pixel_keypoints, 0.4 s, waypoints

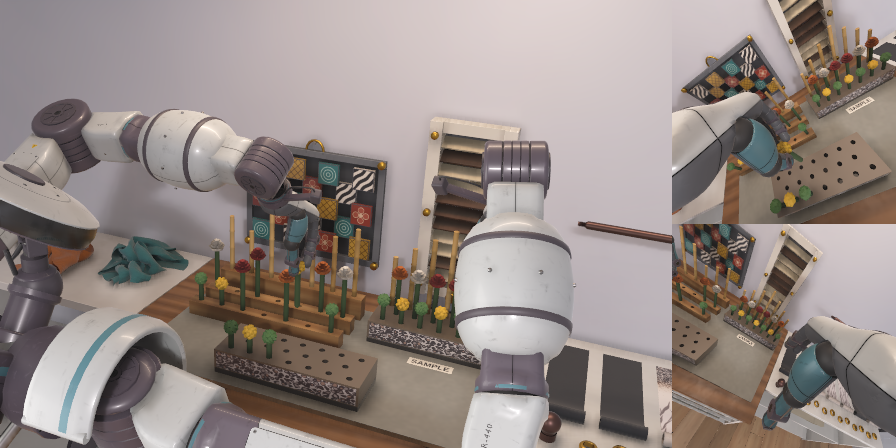R 248 91 1112, -5 93 38, 35 -33 87, 119, tips 21 -14 152, 30 130 154, 6 130 155. L -75 77 1376, -4 94 35, -35 31 -89, 21, tips 21 -38 153, 31 -80 153, 5 -78 151. Base. Camera 860, 5 -93 -38

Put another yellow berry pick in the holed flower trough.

R663479500 L455541486451630490457622480t500491498i500504499m500504498 B500500500
